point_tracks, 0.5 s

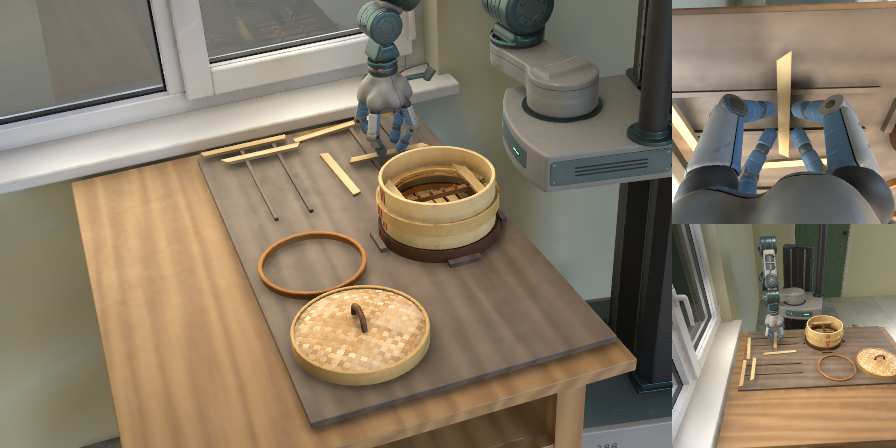R 107 -169 2083, 9 84 54, -48 51 -71, 37, tips 0 -28 157, 27 0 158, 0 28 158, -28 0 157. Base. Camera 1045, -8 -84 -54
0: (383.3, 88.3, 2.018)
1: (393.0, 134.9, 2.103)
2: (380.8, 147.4, 2.062)
3: (0.000, -0.028, 0.157)
4: (0.027, 0.000, 0.158)
5: (0.000, 0.028, 0.158)
6: (-0.028, 0.000, 0.157)
base: (0.000, 0.000, 0.000)

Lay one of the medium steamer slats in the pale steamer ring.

0: (383.8, 93.9, 2.025)
1: (393.0, 140.5, 2.109)
2: (381.3, 152.4, 2.070)
3: (0.000, -0.025, 0.157)
4: (0.025, 0.000, 0.158)
5: (0.000, 0.025, 0.158)
6: (-0.026, 0.000, 0.157)
